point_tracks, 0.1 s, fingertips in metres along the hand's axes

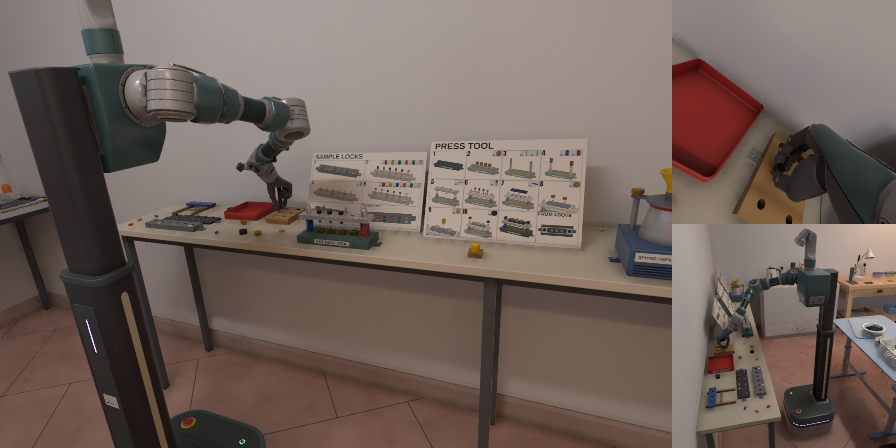R -216 -68 1564, 9 95 31, 42 -32 85, 7, tips 16 36 124, 24 60 125, 6 57 125, -10 40 61, -21 39 55. Base. Camera 457, -8 -95 -31
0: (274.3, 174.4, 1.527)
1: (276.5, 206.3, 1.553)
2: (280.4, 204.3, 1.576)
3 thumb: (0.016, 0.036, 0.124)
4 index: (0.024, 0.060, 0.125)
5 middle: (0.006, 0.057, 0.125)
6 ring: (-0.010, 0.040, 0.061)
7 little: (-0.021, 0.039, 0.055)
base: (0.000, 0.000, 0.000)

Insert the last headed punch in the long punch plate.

0: (273.9, 169.8, 1.521)
1: (276.7, 201.6, 1.550)
2: (279.5, 200.2, 1.567)
3 thumb: (0.017, 0.046, 0.120)
4 index: (0.022, 0.053, 0.123)
5 middle: (0.006, 0.053, 0.123)
6 ring: (-0.010, 0.040, 0.058)
7 little: (-0.020, 0.040, 0.054)
